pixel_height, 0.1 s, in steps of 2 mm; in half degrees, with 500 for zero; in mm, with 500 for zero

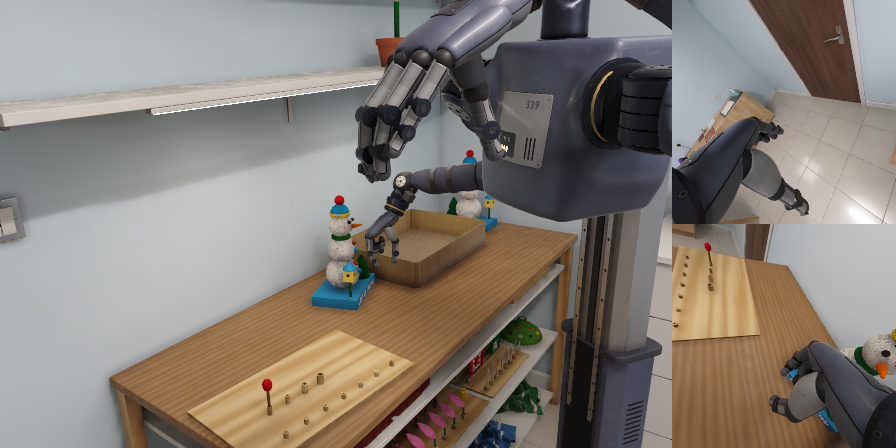R 109 574 1438, 17 97 -19, -98 14 -12, 20, tips 15 23 124, 15 71 125, 6 44 74, -10 40 66, -21 39 60. L 79 91 463, 0 100 0, 95 0 32, 96, tips 15 12 123, 21 -106 124, 4 -106 125, -13 -107 122, -28 -104 102. Camera 1489, -1 30 95, 100 5 0

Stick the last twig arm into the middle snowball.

R375273448498487500501t500500500i500500500m500500500r500500500l501500499 L433154699
